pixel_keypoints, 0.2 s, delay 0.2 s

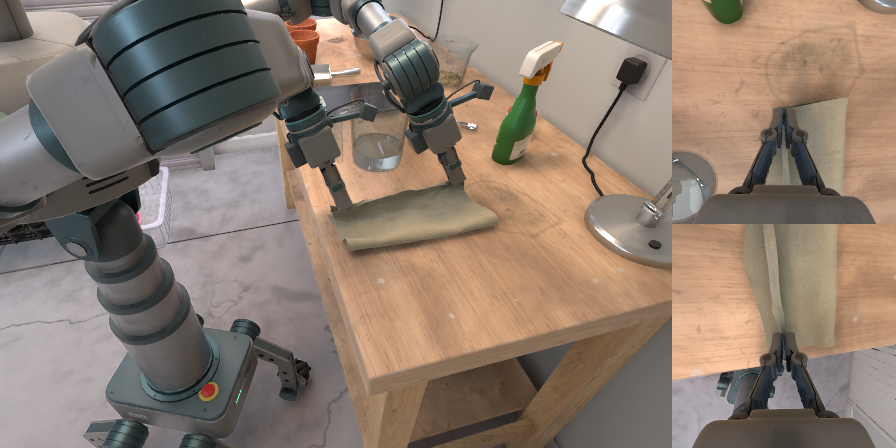R 11 -40 666, 37 79 49, 23 43 -87, 2. L 216 -89 713, 48 63 61, 22 58 -78, 2. Base. Camera 1344, -1 -74 -67

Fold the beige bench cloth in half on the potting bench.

R478384514504471516507481510 L591359526617439520610428526 B500500500
